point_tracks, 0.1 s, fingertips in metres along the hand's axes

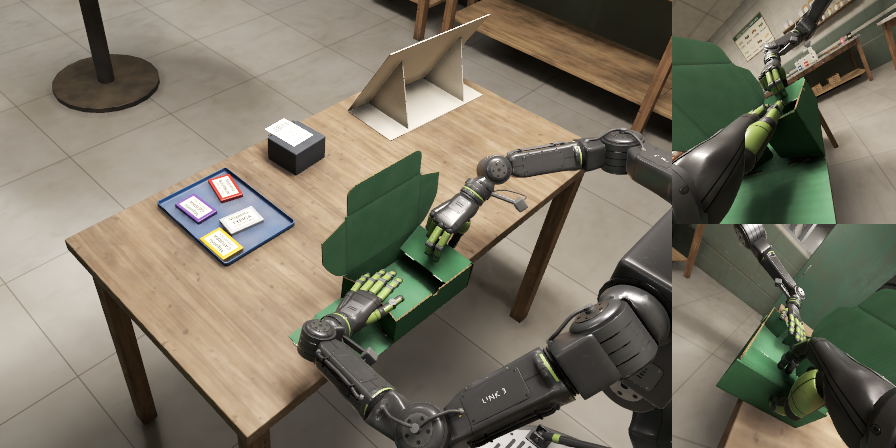R 242 65 1481, -27 81 52, -70 20 -69, 40, tips 15 18 124, 23 73 125, 6 73 124, -10 40 63, -21 39 58. L 92 211 1403, 35 38 85, -46 86 -20, 29, tips 55 -104 74, 27 -143 97, 4 -153 102, -17 -145 97, -40 -123 85. Base. Camera 1921, 5 -72 -69
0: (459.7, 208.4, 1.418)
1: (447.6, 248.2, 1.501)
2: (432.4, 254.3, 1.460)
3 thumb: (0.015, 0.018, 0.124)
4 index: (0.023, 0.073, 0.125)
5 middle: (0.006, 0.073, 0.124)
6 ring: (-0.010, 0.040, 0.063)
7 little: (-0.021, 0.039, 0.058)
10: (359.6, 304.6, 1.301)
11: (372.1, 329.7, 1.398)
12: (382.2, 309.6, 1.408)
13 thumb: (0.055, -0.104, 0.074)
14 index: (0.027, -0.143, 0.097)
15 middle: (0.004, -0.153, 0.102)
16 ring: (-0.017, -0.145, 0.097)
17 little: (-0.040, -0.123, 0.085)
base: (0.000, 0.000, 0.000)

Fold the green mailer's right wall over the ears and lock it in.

0: (457.1, 210.8, 1.416)
1: (445.3, 250.1, 1.497)
2: (433.8, 255.5, 1.469)
3 thumb: (0.015, 0.025, 0.123)
4 index: (0.023, 0.072, 0.125)
5 middle: (0.006, 0.072, 0.124)
7 little: (-0.021, 0.039, 0.057)
10: (360.8, 309.0, 1.308)
11: (372.8, 334.8, 1.404)
12: (383.5, 313.6, 1.415)
13 thumb: (0.057, -0.101, 0.077)
17 little: (-0.040, -0.121, 0.087)
